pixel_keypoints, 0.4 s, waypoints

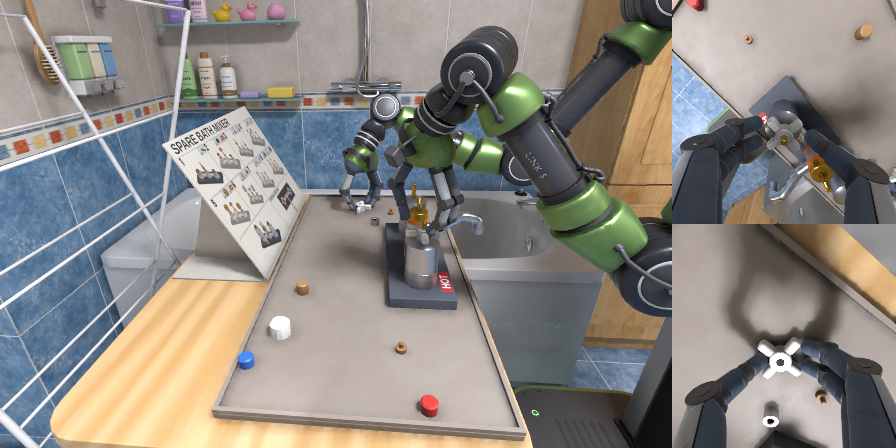R 66 -56 990, 3 90 43, 84 -25 48, 36, tips 0 -27 146, 12 27 147, -12 25 147. L 133 -10 597, 3 90 43, -62 -32 72, 45, tips 0 31 145, 12 -31 147, -12 -31 146. Base. Camera 406, -3 -90 -43

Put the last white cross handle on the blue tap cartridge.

R524401501518469505530465496t500512497i500492498m500490498 L515380388504492411528520383t500501500i500499500m500499500 B500500500
